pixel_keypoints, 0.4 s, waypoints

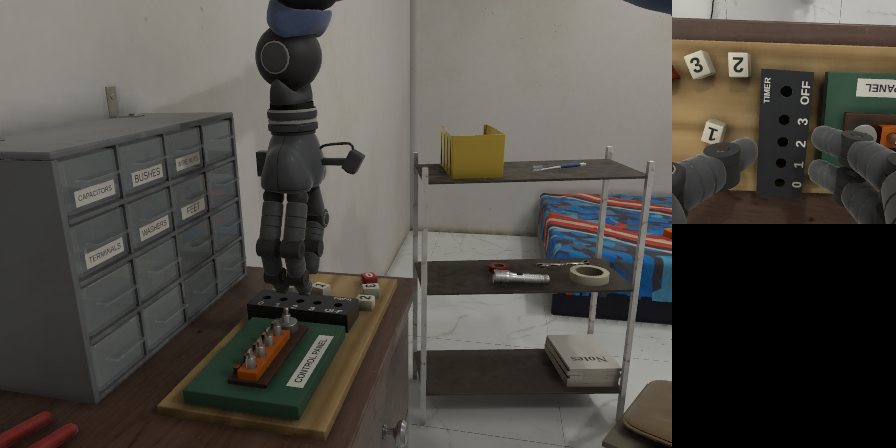R -45 58 726, 4 96 29, -31 29 -91, 43, tips 0 -33 177, 15 32 178, -15 32 178. Base. Camera 343, -4 -96 -28

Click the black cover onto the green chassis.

R460457511473577507457602514t500500500i500500500m500500500 B500500500
